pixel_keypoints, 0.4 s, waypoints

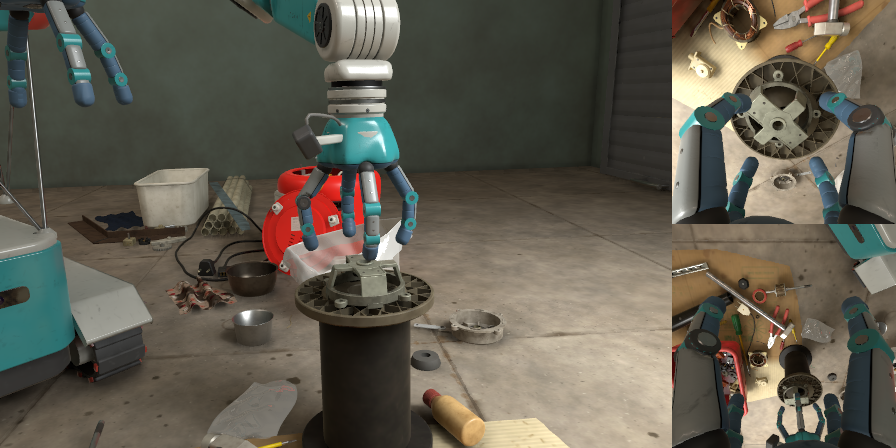R -262 -117 497, 3 97 23, 66 -19 73, 126, tips 0 -73 123, 72 0 123, 0 72 123, -72 0 123. L 25 12 590, 2 98 22, -98 6 -18, 85, tips 0 51 124, 48 0 125, 0 -48 125, -48 0 125. Camera 413, -3 -97 -23

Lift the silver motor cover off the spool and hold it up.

R192115500 L525424517472593514579580519t500507499i510500499m500490499r490500498
